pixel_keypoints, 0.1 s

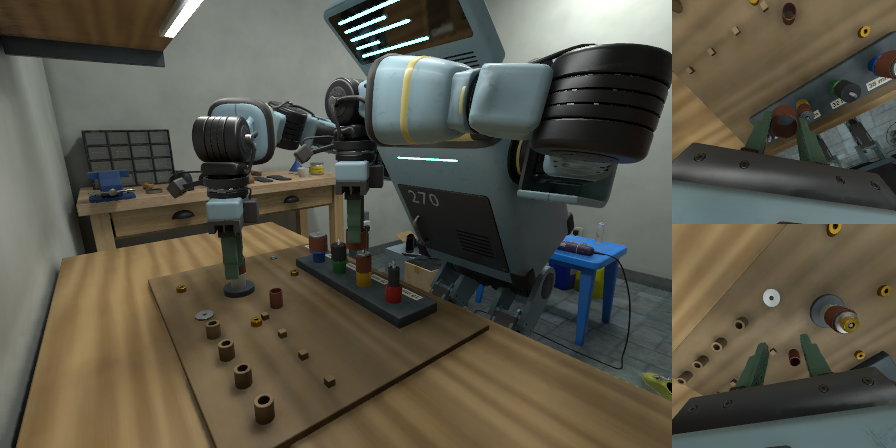R -173 71 581, 1 96 26, -12 -26 96, 45. L 34 14 581, 3 97 25, 18 -25 95, 34. Base. Camera 308, -3 -97 -25

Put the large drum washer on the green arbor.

R366471487369586486378564487 L508395576512490566508500580
